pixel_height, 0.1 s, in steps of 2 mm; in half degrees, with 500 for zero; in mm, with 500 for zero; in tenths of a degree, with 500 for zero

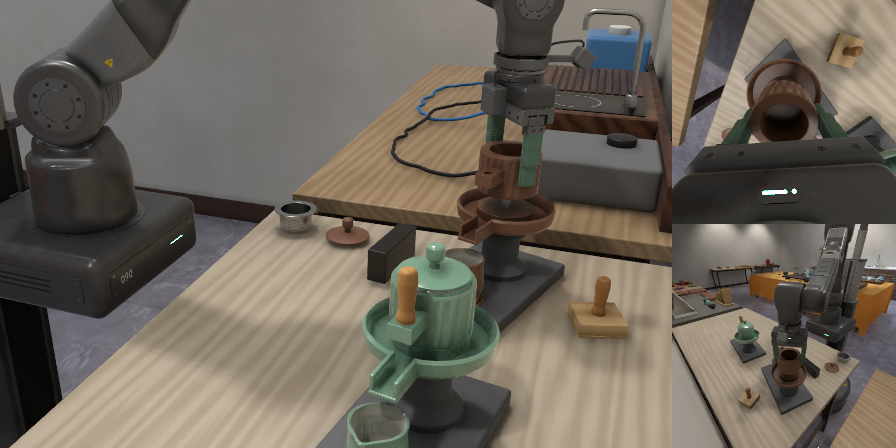R 240 331 949, 0 100 0, 29 0 -96, 81. Base. Camera 1310, 0 40 91, 100 -1 0

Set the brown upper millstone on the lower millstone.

R509165489500500500490 B500500500
